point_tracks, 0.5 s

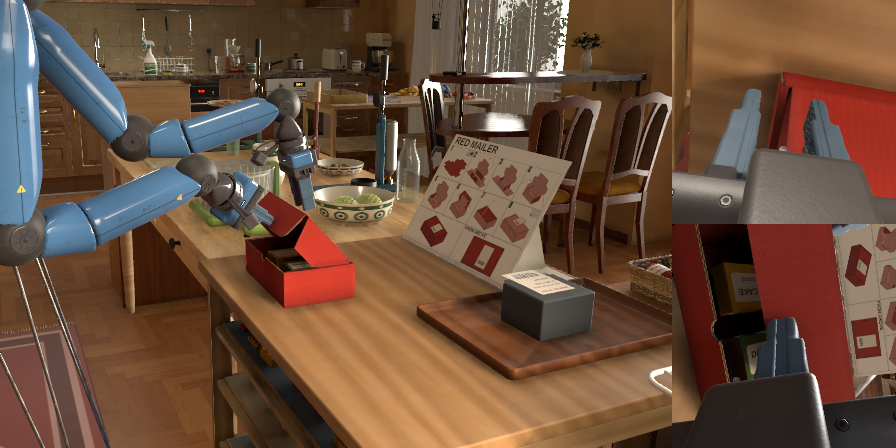R -143 -14 1446, 46 32 83, 55 -84 2, 0. L -71 -50 1626, 19 92 35, 42 25 -87, 36. Base. Camera 1310, 1 -96 -27
0: (229.0, 195.1, 1.347)
1: (260.9, 220.3, 1.446)
2: (266.3, 211.9, 1.446)
10: (292.2, 150.2, 1.583)
11: (308.5, 203.6, 1.601)
12: (299.0, 198.2, 1.650)
base: (0.000, 0.000, 0.000)

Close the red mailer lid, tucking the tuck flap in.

0: (229.1, 195.2, 1.346)
1: (261.0, 220.4, 1.446)
2: (266.5, 212.0, 1.446)
10: (304.9, 160.9, 1.517)
11: (324.0, 220.5, 1.509)
12: (303.9, 208.3, 1.605)
